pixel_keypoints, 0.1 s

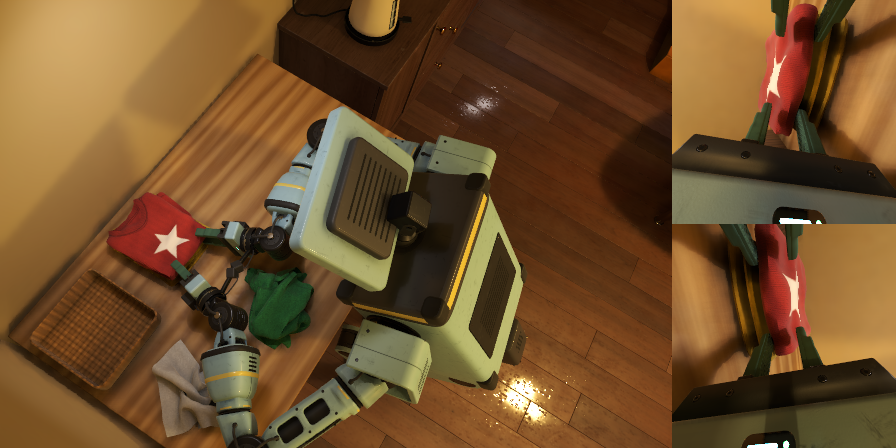R -341 32 1400, -94 -7 33, -26 -47 -84, 34. L -392 115 1360, -69 -51 52, 20 56 81, 35. Base. Camera 1412, 10 -37 -92

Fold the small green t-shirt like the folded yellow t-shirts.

R412525500376526500367512500 L374609499352576500343561500 B500500500
